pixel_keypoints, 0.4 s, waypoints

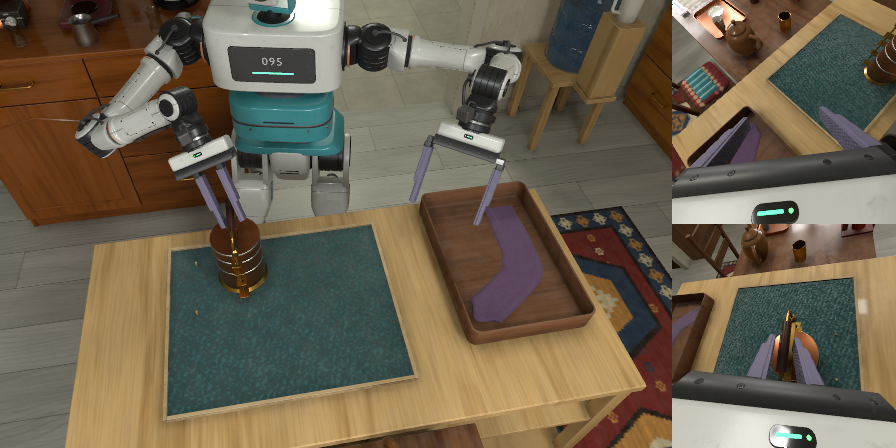R -223 -12 1144, 38 89 25, -93 35 15, 32. L 227 -35 1107, -27 92 29, -89 -36 30, 128. Base. Camera 1086, 0 -64 -77

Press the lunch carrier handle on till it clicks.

R367397487411464486372486491 L627391499 B500500500
